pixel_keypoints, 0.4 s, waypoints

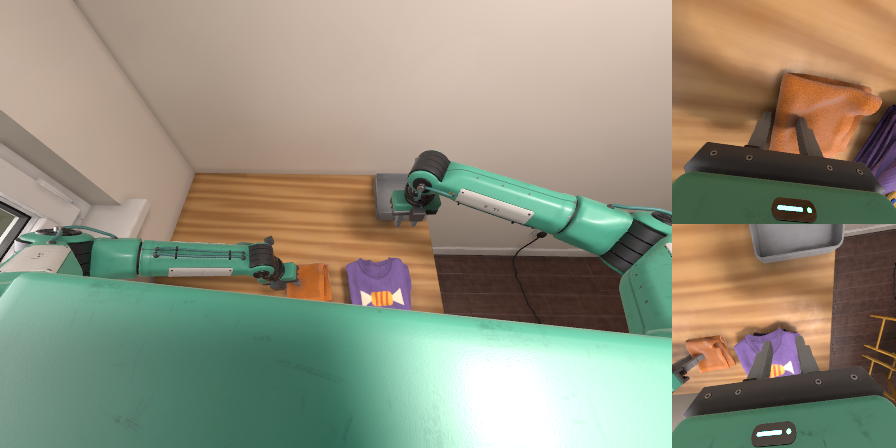R 196 -5 737, 0 50 87, 100 -3 2, 34. L -147 193 855, 24 48 85, 97 -14 -19, 37. Base. Head 6 60. Camera 857, 0 -50 -87

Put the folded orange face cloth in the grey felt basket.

R580458500 L438569503462586502449588501 B500500500
